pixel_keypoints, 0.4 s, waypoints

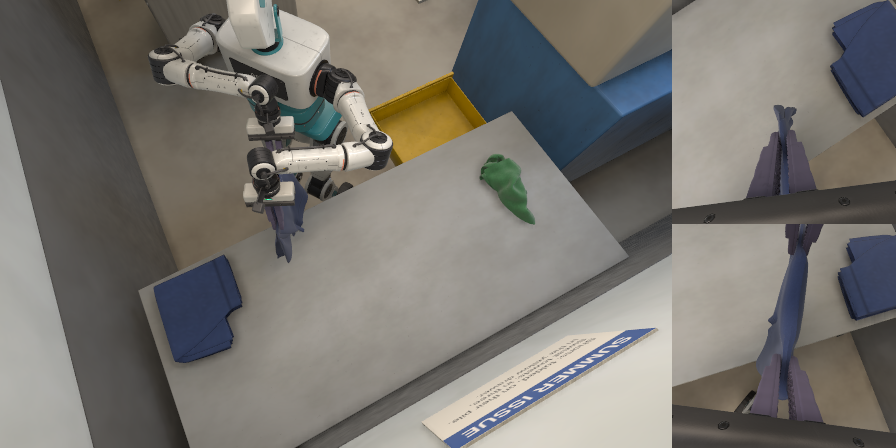R -178 -176 1160, 4 66 75, -100 4 2, 11. L -170 1 1100, 3 56 83, -100 4 1, 9. Base. Camera 2154, -2 -33 -94

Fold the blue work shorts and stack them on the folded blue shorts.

R436366500445414500438414500 L435462500438499500445499500 B610500499
